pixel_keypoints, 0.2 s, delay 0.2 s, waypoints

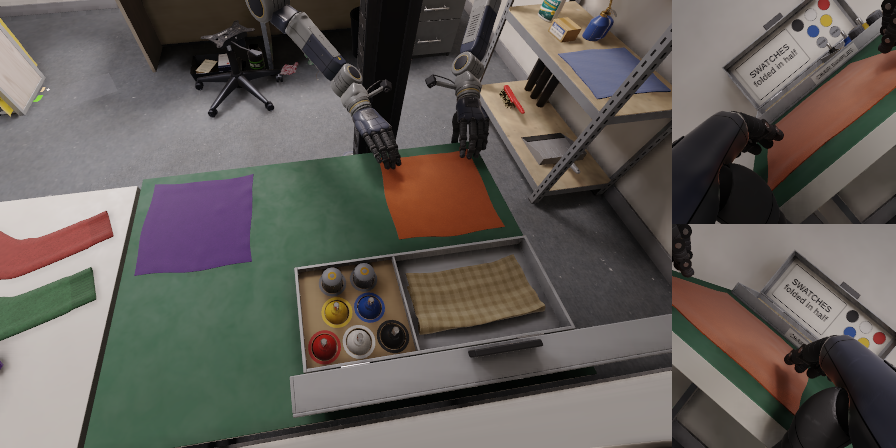R 132 -175 866, 25 88 41, 34 32 -89, 96, tips 15 -12 123, 21 106 124, 4 106 126, -12 107 122, -28 104 102. L 336 -203 881, -4 92 38, 8 -38 92, 96, tips 15 12 123, 21 -106 124, 4 -106 125, -13 -106 122, -28 -104 102. Base. Camera 638, -1 -54 -84

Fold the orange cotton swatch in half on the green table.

R539342515538403514558413516t500500500i500500500m500500500r500500500l500500500 L628326513615389513625400515t500500500i500501500m500500500r500500500l500500500 B500500500
